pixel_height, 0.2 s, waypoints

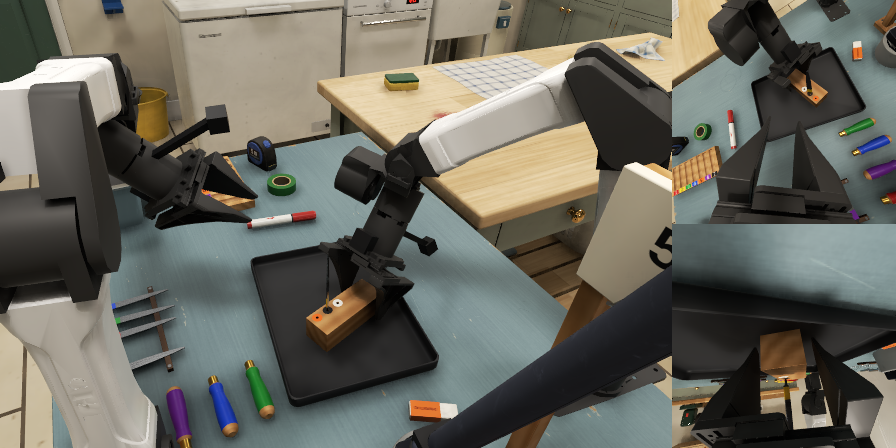R 59 547 532, -40 83 -40, 71 1 -70, 69. L -107 359 515, 68 71 21, -12 39 -91, 34. Camera 568, 2 60 80, 100 -3 0

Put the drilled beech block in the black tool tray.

R364297027499499499500 L245205209
